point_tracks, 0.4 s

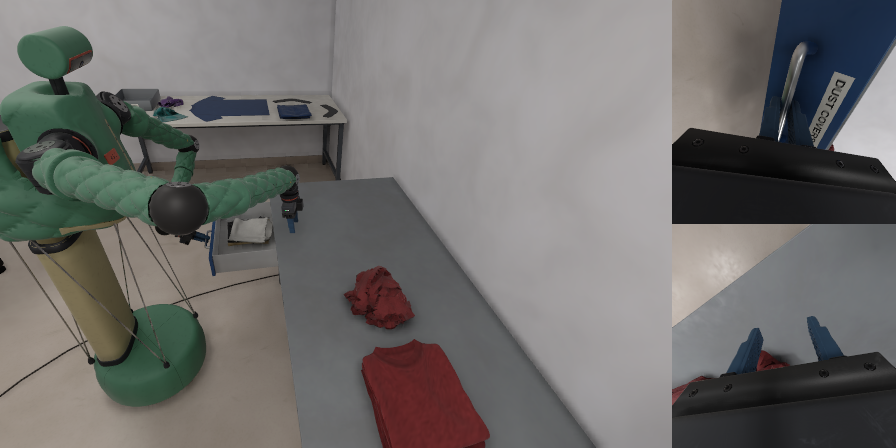R -165 3 1323, 4 79 61, 8 -61 79, 59. L -678 79 1779, 83 32 47, 52 -75 -41, 12. Base. Camera 1814, 5 -81 -58
0: (289.0, 197.9, 1.250)
1: (291.0, 230.0, 1.291)
2: (294.7, 217.7, 1.354)
10: (182.3, 231.1, 1.723)
11: (207.0, 235.9, 1.773)
12: (204.8, 240.3, 1.786)
base: (0.000, 0.000, 0.000)

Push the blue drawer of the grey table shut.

0: (289.2, 198.0, 1.250)
1: (291.1, 230.1, 1.292)
2: (294.8, 217.8, 1.354)
10: (193.2, 230.2, 1.735)
11: (217.1, 235.8, 1.786)
12: (215.7, 238.6, 1.795)
